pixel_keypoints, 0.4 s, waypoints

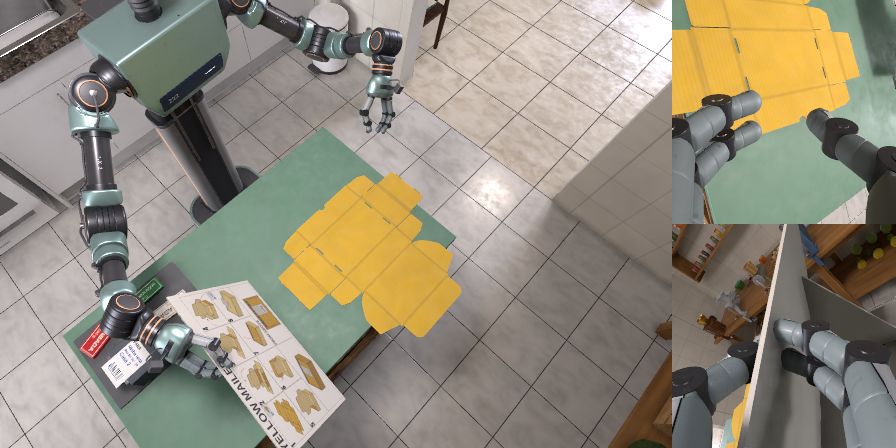R -236 300 855, 88 48 7, -46 79 41, 0, tips 0 -12 144, 12 0 143, -12 3 144. L 117 -288 1212, -9 94 33, -79 13 -59, 30, tips 0 24 146, 12 -23 147, -12 -23 147. Base. Camera 1251, -1 -41 -91

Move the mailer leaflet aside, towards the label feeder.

R306746477346811458341816461t500529482i500485492m500477487 L543292500532355500544355500i500500500m500500500 B500500500
